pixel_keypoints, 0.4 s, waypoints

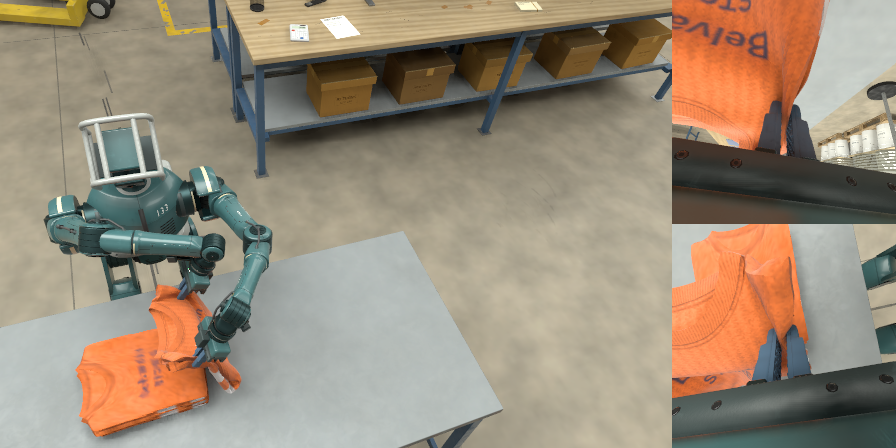R -448 202 1536, -56 66 50, -36 -73 58, 8. L -371 363 1412, -58 69 44, 39 70 -60, 8. Base. Camera 2407, 9 -64 -76

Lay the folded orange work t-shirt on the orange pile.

R363564500346606502345597499 L382661500362706502361697498 B502472500
